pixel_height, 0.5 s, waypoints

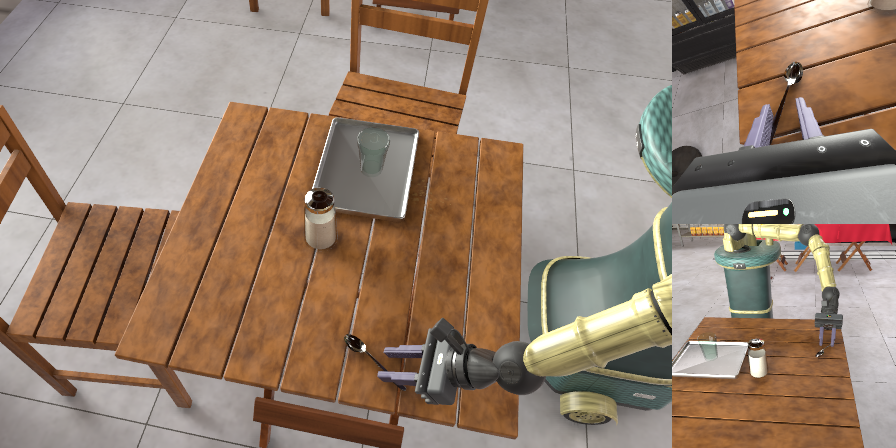R 90 926 371, -80 55 24, 29 -1 96, 33. Camera 944, 0 81 58, 100 0 0

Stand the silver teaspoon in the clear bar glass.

R396359017500500500493
